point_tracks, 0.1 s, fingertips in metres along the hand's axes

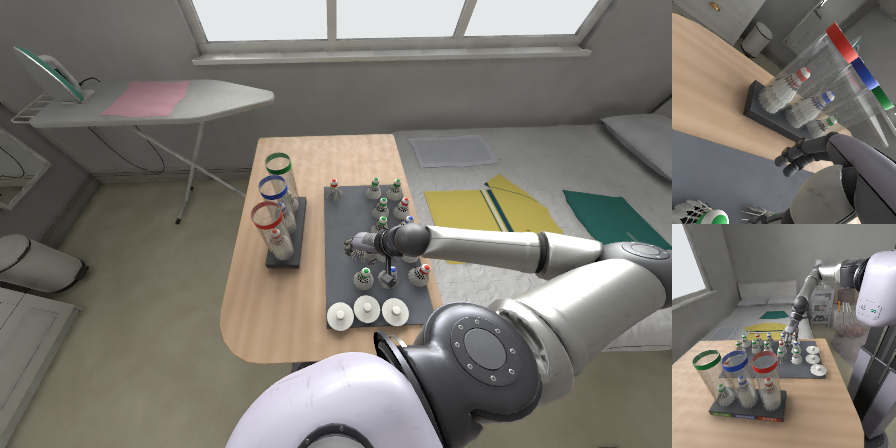R 68 93 632, 0 54 84, -85 -45 28, 51, tips 13 7 105, 21 71 106, 6 71 106, -9 34 55. Base. Head -21 57. Camera 735, 0 -54 -84
0: (363.6, 234.9, 0.530)
1: (370.3, 262.1, 0.621)
2: (348.1, 249.7, 0.642)
3 thumb: (0.013, 0.007, 0.105)
4 index: (0.021, 0.071, 0.106)
5 middle: (0.006, 0.071, 0.106)
6 ring: (-0.009, 0.034, 0.055)
base: (0.000, 0.000, 0.000)
head: (-0.363, 1.003)

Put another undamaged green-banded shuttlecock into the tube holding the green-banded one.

0: (371.3, 248.0, 0.549)
1: (376.8, 272.6, 0.640)
2: (354.8, 260.8, 0.659)
5 middle: (0.006, 0.071, 0.105)
